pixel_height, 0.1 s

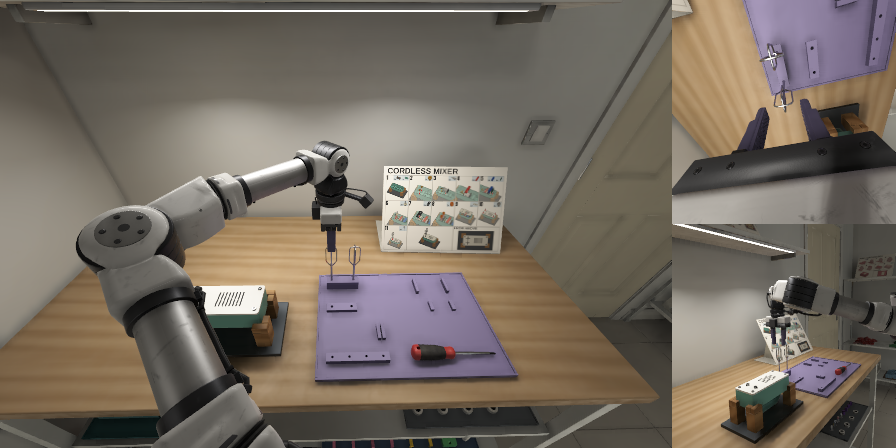R -12 435 510, 0 100 0, 2 0 -100, 45. Base. Camera 629, 0 60 80, 100 0 0

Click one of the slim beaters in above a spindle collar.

R330244176500500500500 B500500500
